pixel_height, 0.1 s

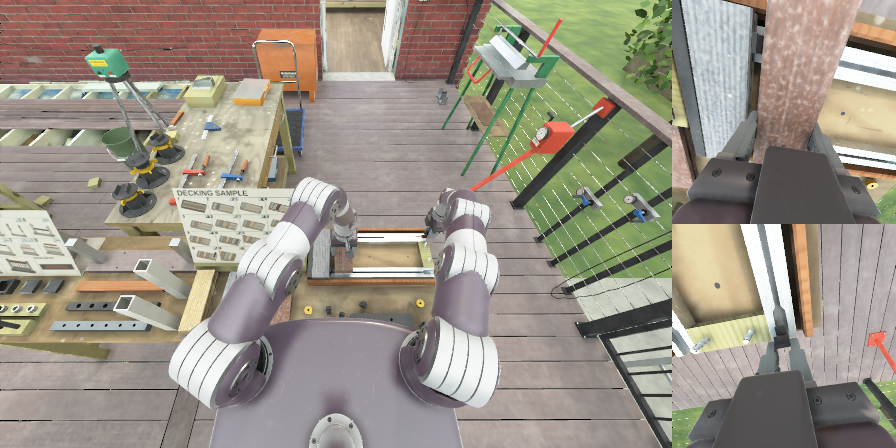R 393 854 547, 0 100 1, 0 -1 100, 19. L 27 842 458, 0 100 0, 100 0 1, 68. Base. Head 0 55. Camera 923, 0 82 57, 100 0 0

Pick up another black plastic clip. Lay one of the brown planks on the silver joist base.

R429233067500500500481 L342251073500500500490 B500500500 E500500
